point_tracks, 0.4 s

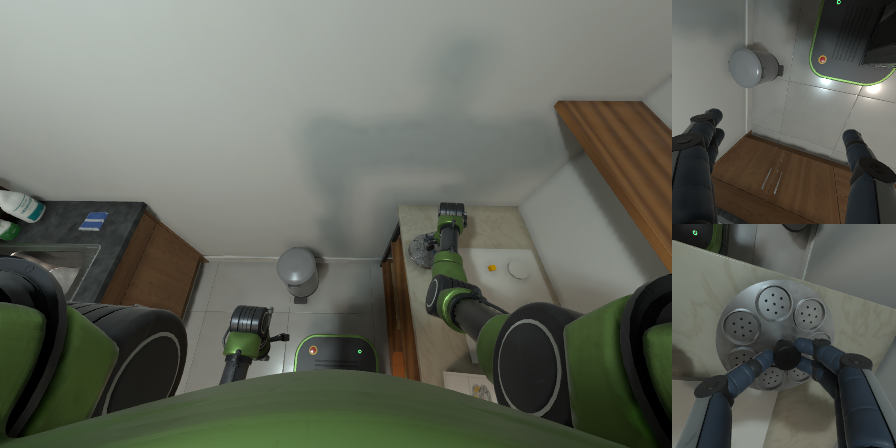R 400 98 1007, -5 32 95, -30 -91 29, 19, tips 0 -18 144, 12 19 146, -12 18 146. L -228 362 794, -8 23 97, 4 97 -23, 126, tips 0 75 145, 12 -74 147, -12 -74 147. Base. Camera 1821, 0 -50 -87
0: (444.4, 239.2, 0.893)
1: (432.6, 250.8, 1.001)
2: (428.7, 242.0, 1.012)
3: (0.000, -0.018, 0.144)
4: (0.012, 0.019, 0.146)
5: (-0.012, 0.018, 0.146)
10: (257.8, 341.3, 0.678)
11: (265.5, 356.8, 0.777)
12: (266.6, 309.2, 0.811)
13: (0.000, 0.075, 0.145)
14: (0.012, -0.074, 0.147)
15: (-0.012, -0.074, 0.147)
base: (0.000, 0.000, 0.000)

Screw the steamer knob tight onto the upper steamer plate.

0: (436.5, 237.3, 0.898)
1: (427.6, 248.4, 1.006)
2: (431.2, 244.1, 1.011)
3: (0.000, 0.006, 0.132)
4: (0.012, 0.000, 0.138)
5: (-0.012, -0.002, 0.138)
10: (257.9, 341.0, 0.678)
11: (265.5, 356.6, 0.777)
12: (266.7, 309.0, 0.811)
